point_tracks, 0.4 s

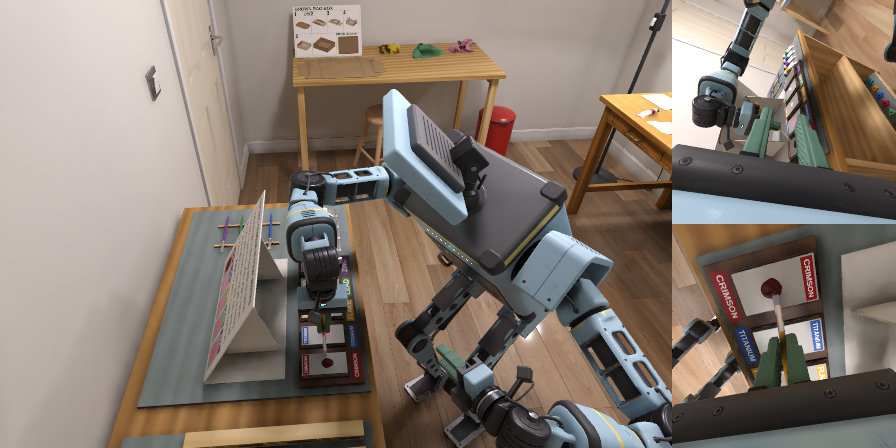R -30 247 1077, 1 78 62, -100 5 -5, 8. L 219 268 907, -42 -39 82, 23 83 51, 28. Base. Camera 972, -1 -78 -63
0: (320.9, 291.5, 1.003)
1: (328.4, 325.6, 1.078)
2: (316.7, 326.4, 1.077)
10: (484.5, 397.9, 0.808)
11: (444.6, 363.8, 0.919)
12: (442.0, 347.7, 0.894)
base: (0.000, 0.000, 0.000)

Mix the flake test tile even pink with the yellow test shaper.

0: (321.9, 294.2, 1.010)
1: (329.0, 327.9, 1.085)
2: (318.0, 328.6, 1.084)
10: (484.5, 397.7, 0.808)
11: (444.5, 363.7, 0.919)
12: (441.9, 347.6, 0.894)
